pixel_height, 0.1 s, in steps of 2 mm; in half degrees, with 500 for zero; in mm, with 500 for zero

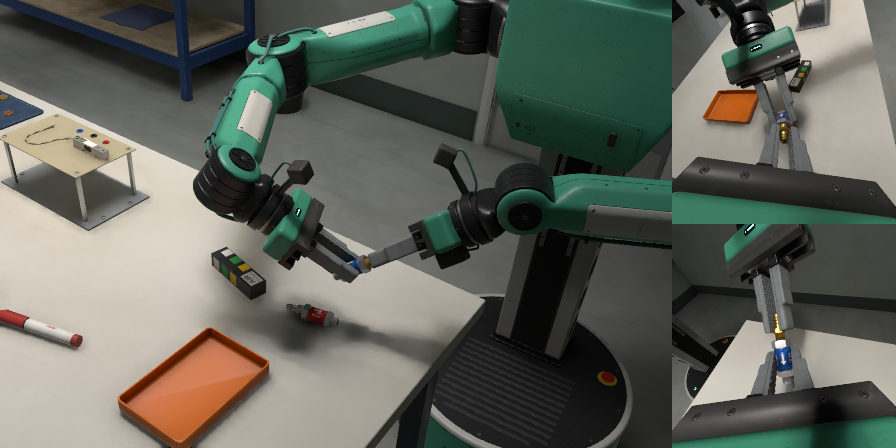R 51 601 761, 82 55 -15, -18 0 -98, 20. L 92 576 753, -79 59 15, 46 41 79, 13. Camera 1564, 3 57 82, 100 -5 0

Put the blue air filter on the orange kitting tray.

R349266482500500500480 L380256494474520505487
